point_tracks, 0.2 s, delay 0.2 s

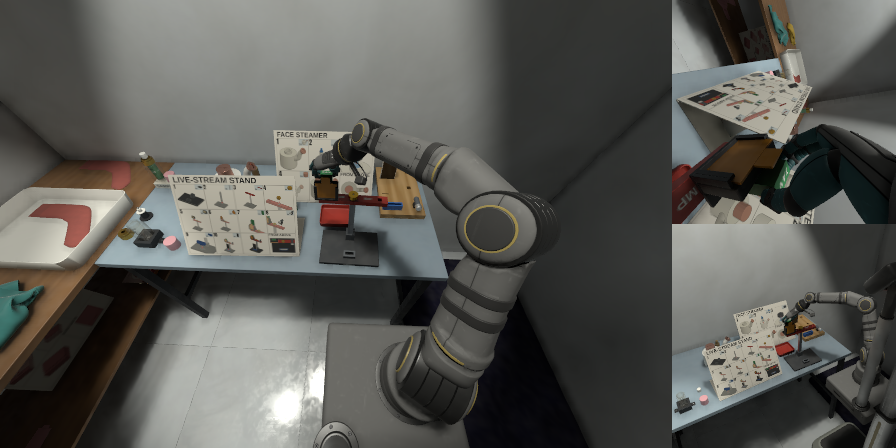R -29 -149 671, 3 18 98, -100 -6 4, 30, tips 12 18 104, 20 60 105, 5 60 105. Base. Head 2 52. Camera 1543, 0 -62 -78
0: (321.9, 154.3, 0.553)
1: (333.6, 173.8, 0.670)
2: (317.0, 173.0, 0.672)
3: (0.012, 0.018, 0.104)
4: (0.020, 0.060, 0.105)
5: (0.005, 0.060, 0.105)
base: (0.000, 0.000, 0.000)
head: (0.039, 0.900)

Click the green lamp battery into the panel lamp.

0: (322.1, 159.2, 0.564)
1: (331.2, 177.5, 0.681)
2: (319.7, 177.0, 0.683)
3: (0.016, 0.047, 0.094)
4: (0.019, 0.047, 0.102)
5: (0.004, 0.045, 0.099)
head: (0.037, 0.897)
